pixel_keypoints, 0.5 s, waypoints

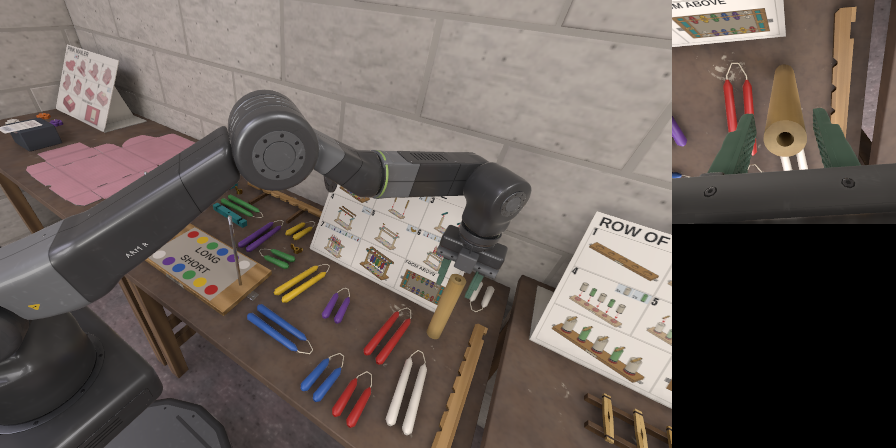R 247 126 649, -8 79 61, 84 38 -39, 49. Base. Camera 649, 8 -79 -61

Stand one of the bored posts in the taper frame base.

R636528507609588495623597519 B500500500
